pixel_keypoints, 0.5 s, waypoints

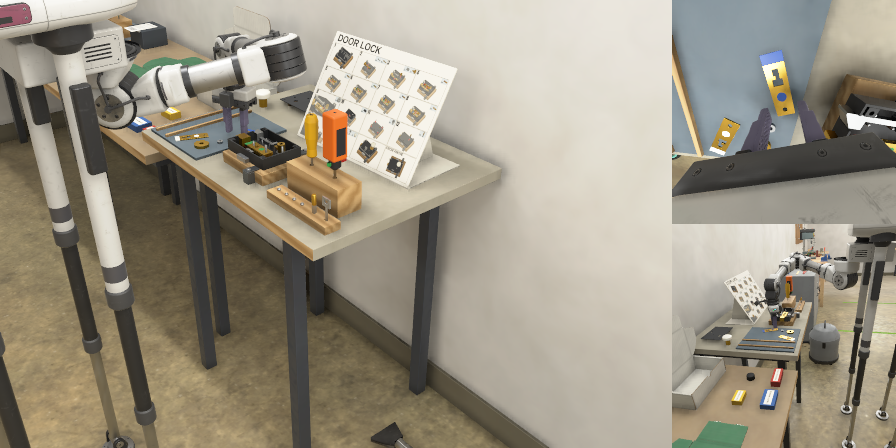R -267 -256 1936, 0 86 51, 89 23 -39, 38. Base. Camera 1691, 0 -86 -51

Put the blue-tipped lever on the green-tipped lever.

R398304505 B500500500
